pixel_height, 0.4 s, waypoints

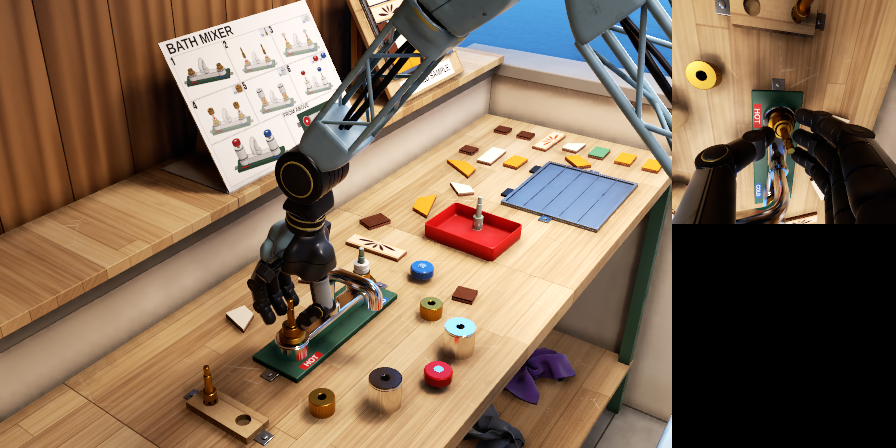R -82 720 990, -15 98 11, -79 -19 59, 22, tips 0 -24 176, 30 22 178, 0 22 178, -30 21 178. Camera 820, -1 49 87, 100 2 0

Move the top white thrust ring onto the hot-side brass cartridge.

R295274162497500497516t500492500i500508500m500508500r500508500
